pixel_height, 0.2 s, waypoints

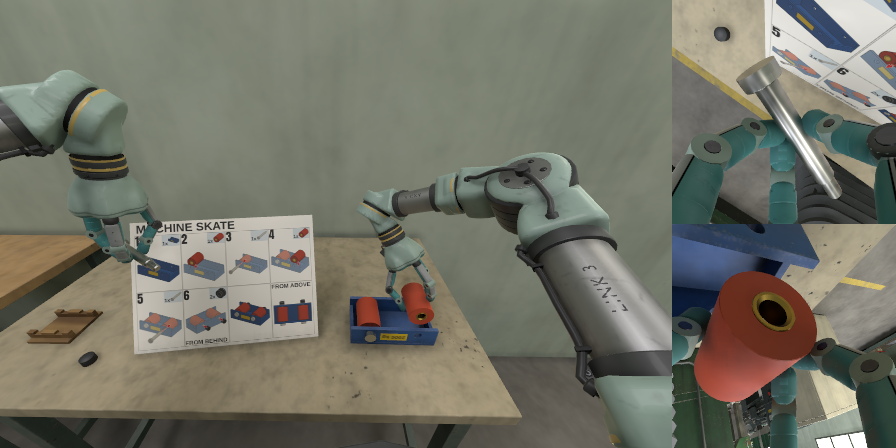R 213 404 383, 50 76 -42, 84 -54 1, 39, tips 0 -60 146, 10 6 144, -10 6 144. L -384 247 335, -18 98 -3, 43 11 90, 8, tips 0 23 146, 6 -4 146, -5 -4 147. Base. Camera 514, 0 48 88, 100 0 0

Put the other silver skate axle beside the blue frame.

R425294111500500500485t500519500i498489496m500493498 L160252277503474491498t500487494i484510489m517511488 B500500500
